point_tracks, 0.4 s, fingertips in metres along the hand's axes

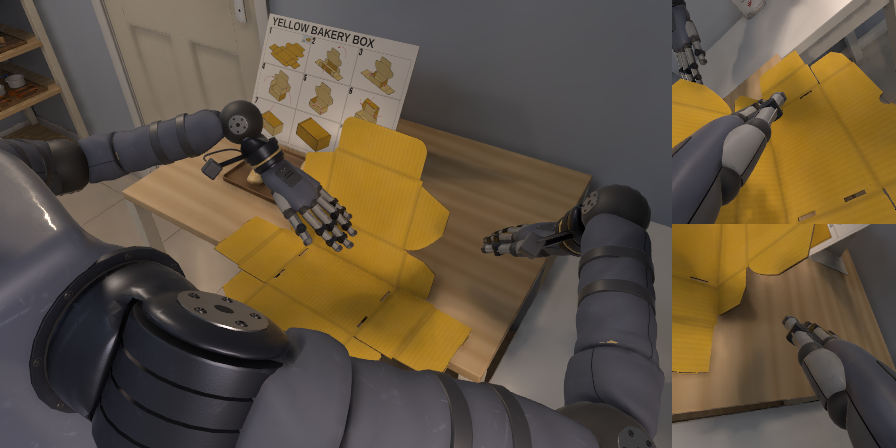R 302 95 816, 8 81 59, -35 -53 78, 29, tips 56 104 74, 27 144 97, 4 153 102, -18 145 97, -40 122 87. L -69 18 944, 5 75 66, -84 -33 44, 28, tips 57 -104 74, 26 -143 98, 4 -151 106, -18 -144 98, -39 -122 86. Base. Camera 1500, -5 -75 -66
0: (538.2, 221.4, 0.746)
1: (537.1, 293.1, 0.797)
2: (517.3, 273.7, 0.835)
3 thumb: (0.056, 0.104, 0.074)
4 index: (0.027, 0.144, 0.097)
5 middle: (0.004, 0.153, 0.102)
6 ring: (-0.018, 0.145, 0.097)
7 little: (-0.040, 0.122, 0.087)
10: (289.7, 180.1, 0.865)
11: (286.5, 228.8, 0.955)
12: (307.8, 237.6, 0.934)
13 thumb: (0.057, -0.104, 0.074)
14 index: (0.026, -0.143, 0.098)
15 middle: (0.004, -0.151, 0.106)
16 ring: (-0.018, -0.144, 0.098)
17 little: (-0.039, -0.122, 0.086)
base: (0.000, 0.000, 0.000)

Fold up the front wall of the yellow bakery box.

0: (538.2, 221.6, 0.746)
1: (537.1, 293.2, 0.797)
2: (517.3, 273.8, 0.835)
7 little: (-0.040, 0.124, 0.084)
10: (289.6, 180.2, 0.865)
11: (272.0, 222.8, 0.970)
12: (323.4, 244.2, 0.919)
13 thumb: (0.039, 0.020, 0.116)
14 index: (0.022, -0.132, 0.106)
15 middle: (0.004, -0.132, 0.110)
16 ring: (-0.014, -0.136, 0.102)
17 little: (-0.032, -0.125, 0.084)
